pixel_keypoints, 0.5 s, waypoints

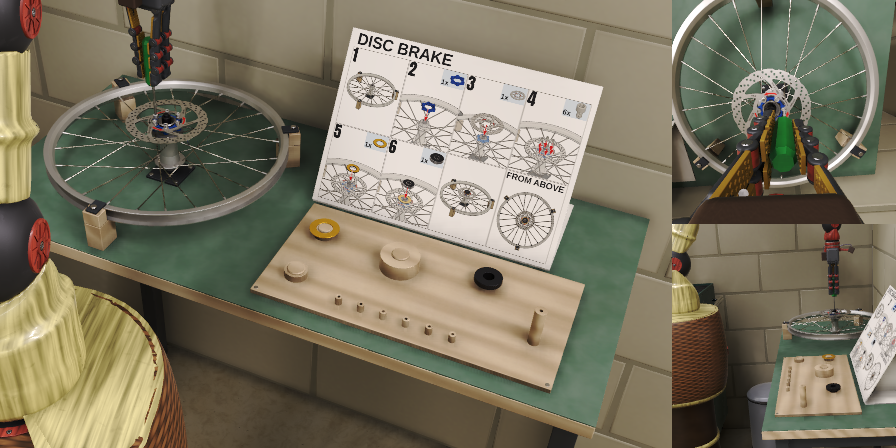R -307 -259 1518, -4 77 63, -90 -30 31, 21. Base. Camera 969, 4 -78 -63

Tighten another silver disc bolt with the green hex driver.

R310170502321275500311264503 B500500500
